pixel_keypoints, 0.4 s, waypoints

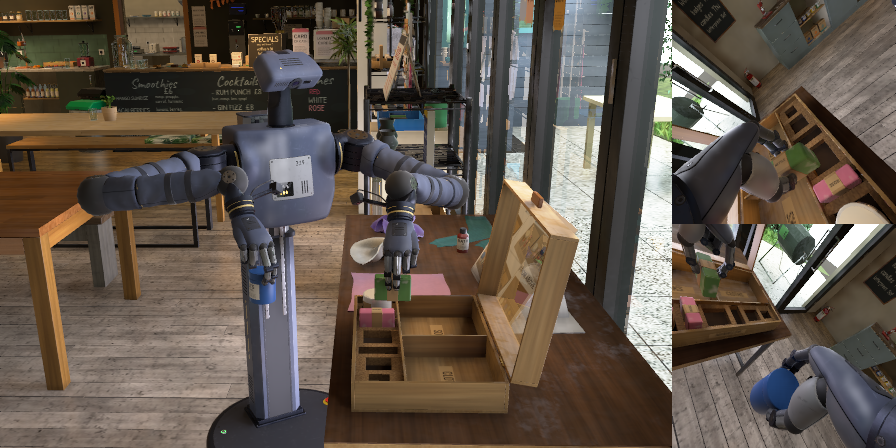R -165 113 1493, 2 96 29, 52 24 -82, 52, tips 15 12 124, 24 79 125, 7 79 125, -10 43 56, -22 42 51. L 128 129 1504, 1 95 30, 9 -30 95, 23, tips 15 -27 124, 23 -65 125, 6 -65 126, -10 -43 56, -22 -42 50. Base. Camera 743, -2 -95 -30

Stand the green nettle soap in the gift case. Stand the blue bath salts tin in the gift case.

R423497500420568496432579504t501517498i499491499m500491498r500500500l501500500 L546529455545604451545612460t501485496i499508498m500507497r500500500l501500500
